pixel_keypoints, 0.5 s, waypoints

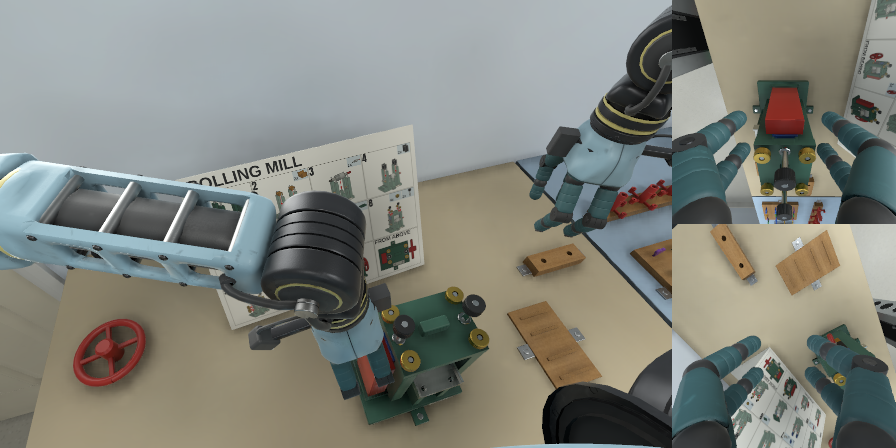R 304 -20 462, 0 62 78, -24 76 -60, 43, tips 18 -30 131, 19 30 131, -19 30 131, -19 -30 131. L 24 148 411, 17 57 80, -28 -75 60, 72, tips 18 44 131, 19 -44 131, -19 -44 131, -19 43 131. Base. Camera 1480, 0 -62 -78

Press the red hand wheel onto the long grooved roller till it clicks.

R771371501712451504719505498t500500500i500500500m500501500r500499500 L503617485506621492531734483t500500500i500500500m500500500r500500500 B500500500
